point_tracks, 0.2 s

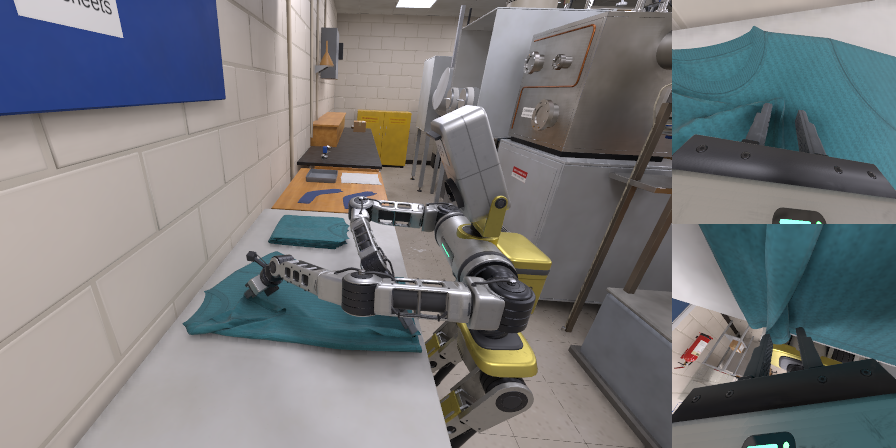R 210 294 874, 50 86 8, -19 2 98, 34. L -272 222 1003, -58 49 65, 59 -31 75, 34. Base. Camera 1501, 4 -91 -41
0: (387.6, 290.1, 0.864)
1: (412.2, 328.3, 0.848)
2: (404.2, 322.4, 0.900)
10: (268.3, 276.7, 0.925)
11: (258.8, 286.5, 1.024)
12: (245.8, 294.3, 0.983)
base: (0.000, 0.000, 0.000)

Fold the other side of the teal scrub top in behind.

0: (389.6, 291.6, 0.853)
1: (414.1, 331.3, 0.837)
2: (403.7, 321.7, 0.905)
10: (268.0, 277.3, 0.922)
11: (258.9, 286.9, 1.022)
12: (245.2, 295.1, 0.979)
